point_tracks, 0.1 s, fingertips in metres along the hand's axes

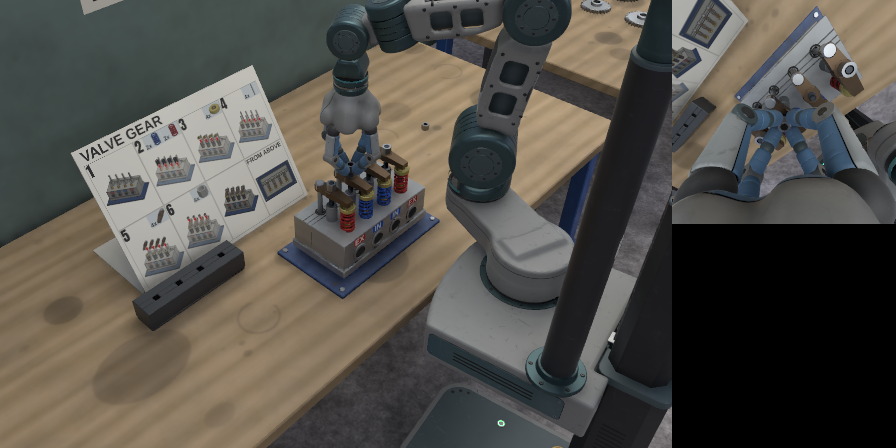R 27 -113 1317, 1 75 67, 75 43 -50, 12, tips 0 -15 157, 17 0 157, 0 16 157, -17 0 157. Base. Camera 996, -1 -75 -67
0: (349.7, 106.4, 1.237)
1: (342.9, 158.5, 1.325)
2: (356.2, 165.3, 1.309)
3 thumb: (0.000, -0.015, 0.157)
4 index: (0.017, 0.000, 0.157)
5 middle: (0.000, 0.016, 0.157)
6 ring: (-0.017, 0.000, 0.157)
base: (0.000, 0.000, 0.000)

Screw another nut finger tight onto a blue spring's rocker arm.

0: (349.6, 108.9, 1.241)
1: (345.4, 161.9, 1.326)
2: (353.6, 166.2, 1.316)
3 thumb: (0.000, -0.008, 0.154)
4 index: (0.006, 0.000, 0.151)
5 middle: (0.000, 0.005, 0.152)
6 ring: (-0.005, 0.000, 0.152)
